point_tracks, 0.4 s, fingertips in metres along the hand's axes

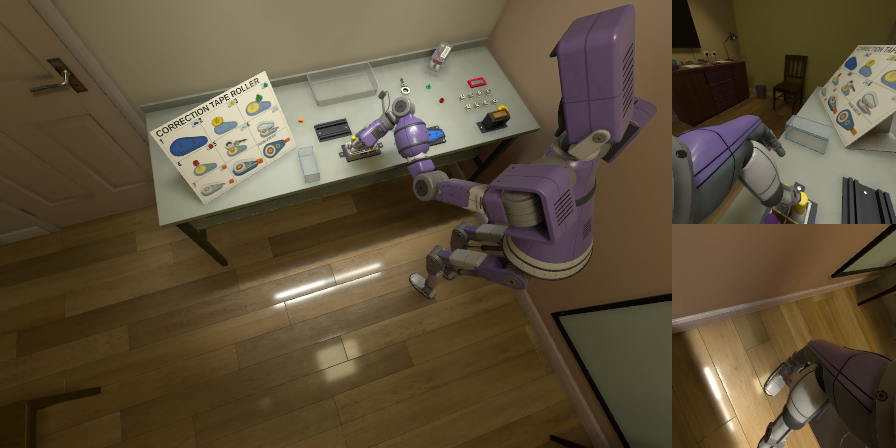R 756 -24 1679, -51 9 86, 56 80 24, 96, tips 15 -12 123, 21 106 124, 4 106 125, -13 107 122. L 70 -324 1220, -53 3 85, 51 -79 35, 33, tips 15 -14 125, 15 -80 126, 6 -43 74, -10 -40 66. Base. Camera 1917, 5 -37 -93
0: (497.6, 216.0, 1.576)
1: (471.4, 209.8, 1.665)
2: (481.1, 227.2, 1.693)
3 thumb: (0.015, -0.012, 0.123)
4 index: (0.021, 0.106, 0.124)
5 middle: (0.004, 0.106, 0.125)
6 ring: (-0.013, 0.107, 0.122)
10: (372.6, 130.9, 1.119)
11: (356.3, 134.9, 1.229)
12: (349.8, 144.4, 1.211)
13 thumb: (0.015, -0.014, 0.125)
14 index: (0.015, -0.080, 0.126)
15 middle: (0.006, -0.043, 0.074)
16 ring: (-0.010, -0.040, 0.066)
base: (0.000, 0.000, 0.000)

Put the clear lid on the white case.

0: (497.5, 216.0, 1.576)
1: (471.3, 209.8, 1.665)
2: (481.0, 227.2, 1.693)
10: (343.2, 145.8, 1.063)
11: (338.1, 143.7, 1.182)
12: (322.4, 152.5, 1.164)
13 thumb: (0.015, -0.001, 0.125)
14 index: (0.015, -0.093, 0.126)
15 middle: (0.006, -0.044, 0.074)
